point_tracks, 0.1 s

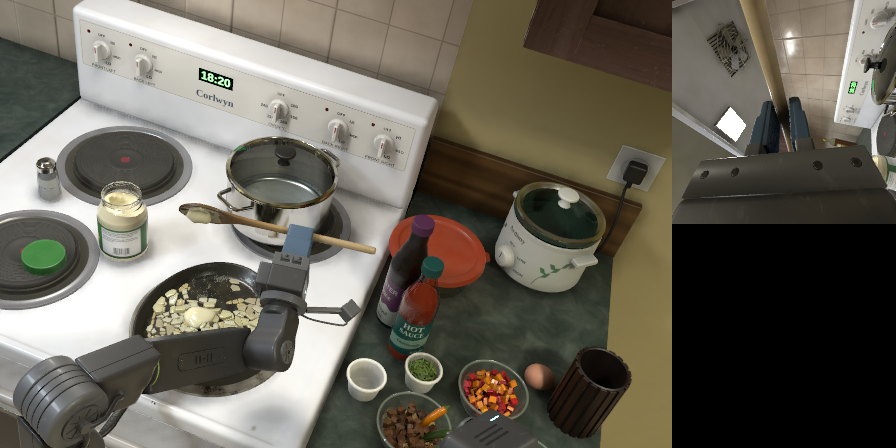R -55 21 1119, 21 -88 43, -5 43 90, 15. Camera 1060, 16 -73 -66
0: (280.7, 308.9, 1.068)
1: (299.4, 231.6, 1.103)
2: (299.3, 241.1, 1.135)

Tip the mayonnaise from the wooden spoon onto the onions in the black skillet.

0: (267.9, 314.3, 1.062)
1: (294.6, 245.8, 1.122)
2: (294.4, 253.1, 1.139)
